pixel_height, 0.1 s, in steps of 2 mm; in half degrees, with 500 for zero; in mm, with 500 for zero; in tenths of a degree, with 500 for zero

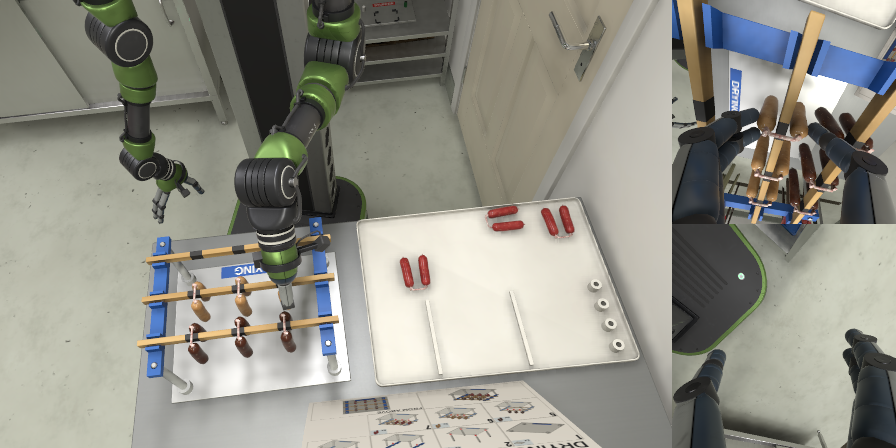R -533 1232 796, -12 99 -12, -69 -17 -70, 126, tips 0 -75 146, 12 74 147, -12 74 147. L -150 844 365, -12 99 1, 26 4 -96, 52, tips 0 35 146, 12 -35 147, -12 -33 146. Base. Camera 1820, -5 87 50, 100 6 0

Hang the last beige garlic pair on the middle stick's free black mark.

R179202294t500500500i500500500m500500500 L281284485500500500498t500499500i500502500m500500500 B500500500
